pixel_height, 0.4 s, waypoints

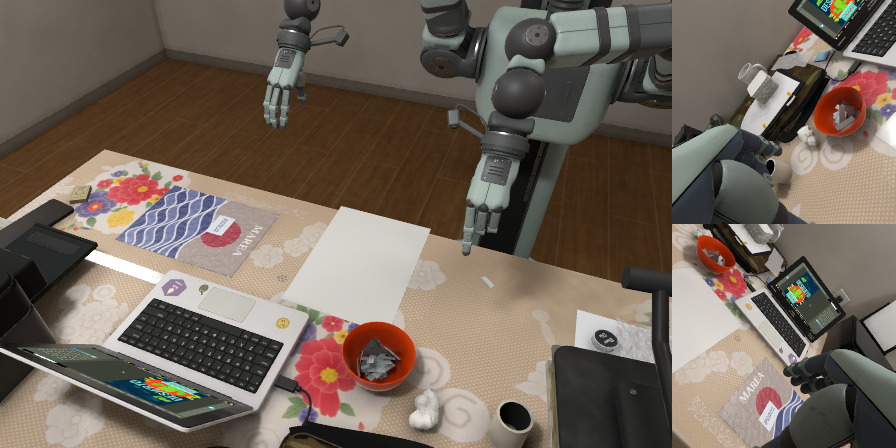R -94 470 873, 0 100 0, -39 0 -92, 81, tips 13 -10 103, 18 89 104, 3 90 105, -11 90 102. L 202 492 546, 0 100 0, 39 0 92, 60, tips 13 10 103, 13 -88 104, 5 -37 63, -8 -34 56. Camera 696, -1 66 75, 100 1 0

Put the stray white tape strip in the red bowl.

R291111226500500500500 L479240161500522501477t500483490i500517490m500500500r500500500
